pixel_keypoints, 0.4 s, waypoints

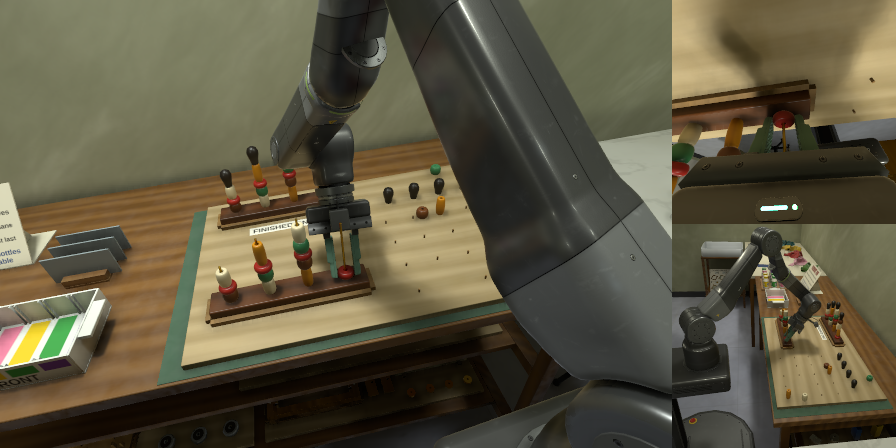R 17 82 663, 13 98 14, 99 -14 3, 31. Base. Camera 533, -9 -78 -61

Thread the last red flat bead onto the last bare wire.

R500469502492570501525562502 B500500500
